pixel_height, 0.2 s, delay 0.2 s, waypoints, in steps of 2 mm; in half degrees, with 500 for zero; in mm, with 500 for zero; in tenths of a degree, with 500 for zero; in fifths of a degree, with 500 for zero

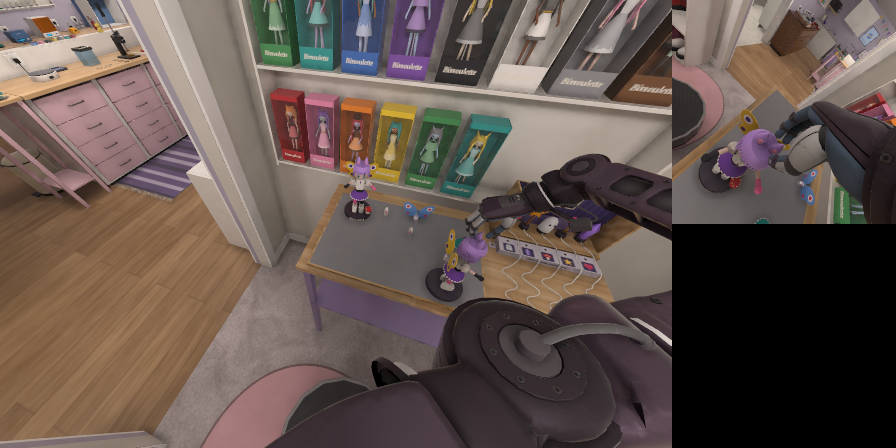R 349 425 333, 0 100 0, -97 0 24, 23, tips 13 22 104, 20 58 106, 5 58 106, -9 34 56, -18 34 49. Base. Head -31 49. Camera 1489, 0 76 65, 100 0 0

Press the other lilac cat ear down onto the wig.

R486209552500500500533t500483501i500517500m500517500r500500500l500499501 B500500500 E499500
